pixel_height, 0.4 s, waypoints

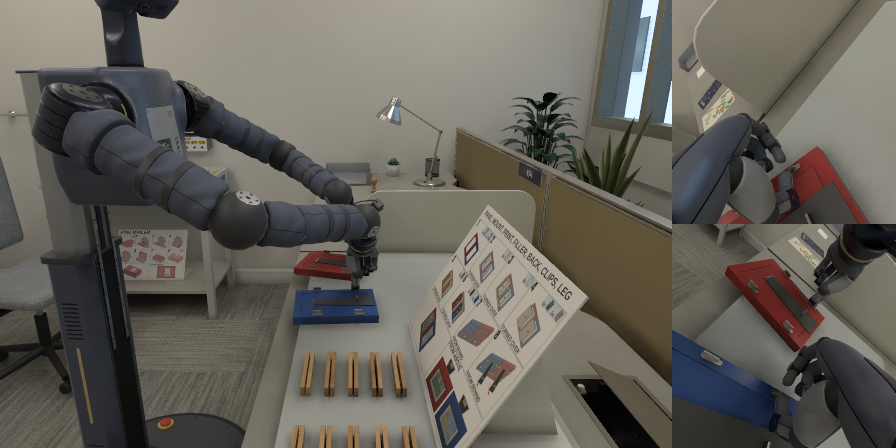R 42 479 1060, 0 100 0, 3 0 100, 4, tips 17 33 107, 18 61 108, 6 43 74, -10 40 66, -22 39 59. L 52 478 1288, -1 100 0, -36 0 -93, 4, tips 18 -33 106, 18 -60 108, 6 -43 74, -10 -40 66, -22 -39 60. Base. Camera 541, 0 29 96, 100 1 0

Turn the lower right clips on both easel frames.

R355289052499500500496t500504500i501492500m500501500r500500500l500500500 L355255052500499500496t500496501i501508500m500500500r500500500l500500500 B500500500
